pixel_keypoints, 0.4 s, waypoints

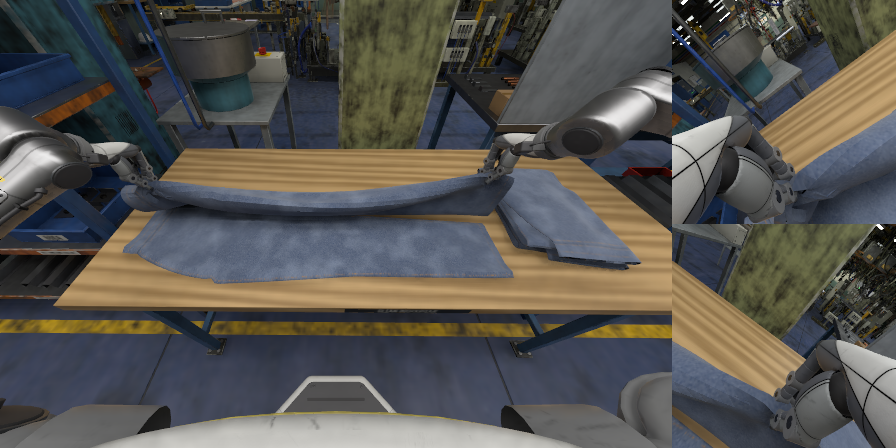R 389 -122 574, 0 57 82, 0 -82 57, 0, tips 17 40 134, 25 54 136, 7 54 135, -11 52 132. L -489 -106 585, 0 57 82, 0 82 -57, 0, tips 17 -44 133, 26 -56 136, 5 -53 135, -11 -51 132. Base. Head 0 49. Camera 525, 0 -66 -75

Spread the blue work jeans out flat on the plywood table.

R688392466654451484651441482t506543475i492473485m499486491 L270402480310458494313449492t506459476i491528485m500512493 B500500500 E500500
